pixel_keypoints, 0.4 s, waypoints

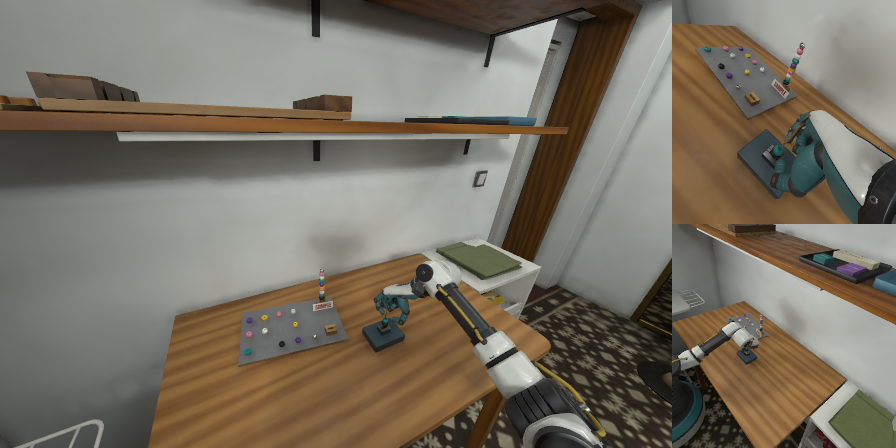R 159 290 718, -21 95 21, -71 -30 63, 15, tips 17 26 106, 17 68 108, 7 44 74, -10 39 65, -22 40 58. Base. Camera 628, 3 -92 -40

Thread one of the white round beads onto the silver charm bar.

R568545448563607445550596455t500500500i499500500m500500500r500501502l500499501 B500500500
